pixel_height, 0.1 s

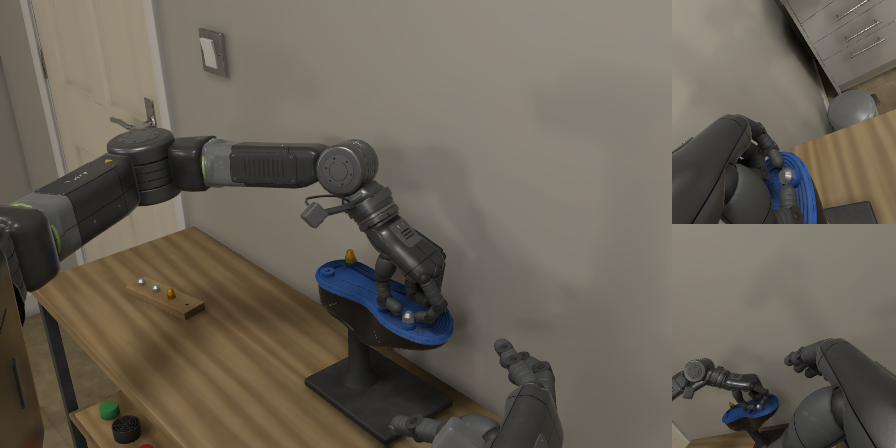R 82 428 561, -44 22 87, 84 -25 48, 96, tips 15 -12 123, 21 106 124, 4 106 125, -13 107 122, -28 104 102. L 68 577 913, -1 100 1, -80 -1 59, 10, tips 17 -29 106, 18 -65 107, 6 -44 69, -10 -42 60, -22 -41 55. Base. Camera 785, -2 43 90, 100 6 0

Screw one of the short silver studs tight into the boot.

R457389356 L408318207500454500499t500499500i500499500m500501504r500500504l501502503 B500500500
